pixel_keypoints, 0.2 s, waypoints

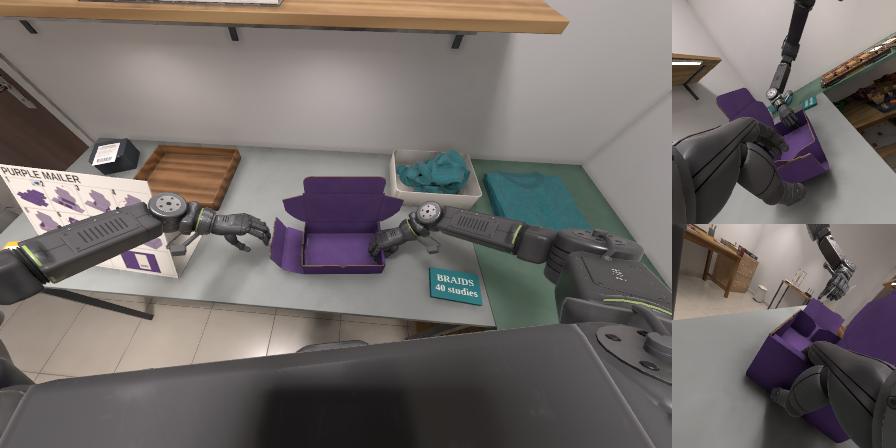R 136 105 701, -17 68 71, -98 -5 -20, 3, tips 15 33 103, 19 49 105, 3 49 103, -11 48 102, -24 51 92. L -208 55 586, 37 60 71, -92 36 18, 44, tips 13 -11 105, 17 -67 106, 4 -68 105, -10 -69 103, -23 -69 92. Base. Head -6 57. Camera 663, 0 -54 -84

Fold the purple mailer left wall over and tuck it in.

R556513510544551503540551506t501525486i498485493m500494497r501497499l501500500 L379500549405544540422533540t500500500i500501500m500500500r500500500l500500500
